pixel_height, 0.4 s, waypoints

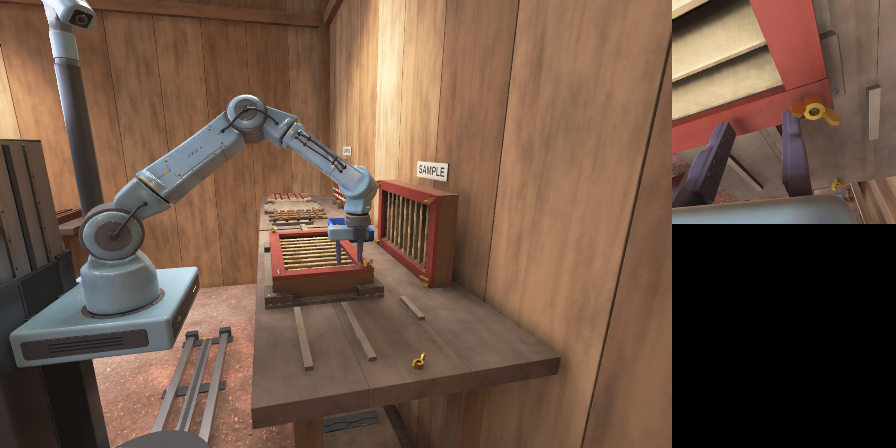R 57 286 815, 0 100 0, 100 0 8, 44. Base. Camera 391, 0 23 97, 100 0 0

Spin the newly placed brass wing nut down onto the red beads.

R363254105500489501500 B500500500
